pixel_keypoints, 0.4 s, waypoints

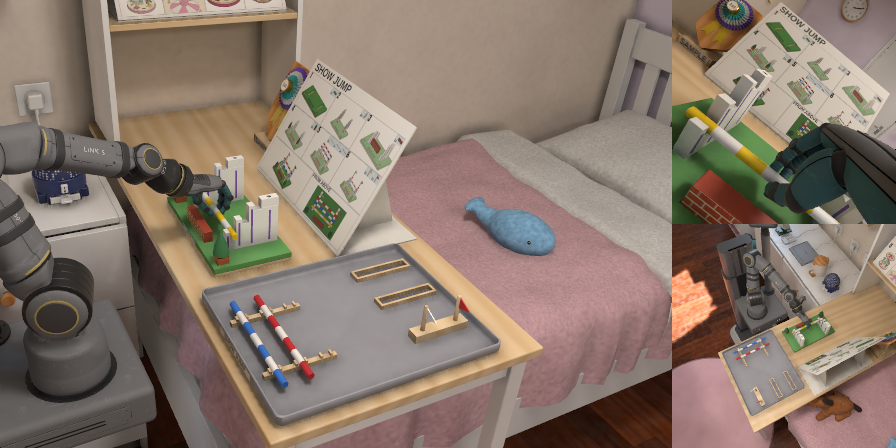R -246 -30 1445, 10 68 72, 88 -40 26, 8, tips 12 29 104, 20 50 105, 5 50 106. Base. Camera 796, 7 -85 -52

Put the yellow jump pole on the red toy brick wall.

R367399489370471489387461491t500495500i500506500m500506500 B500500500
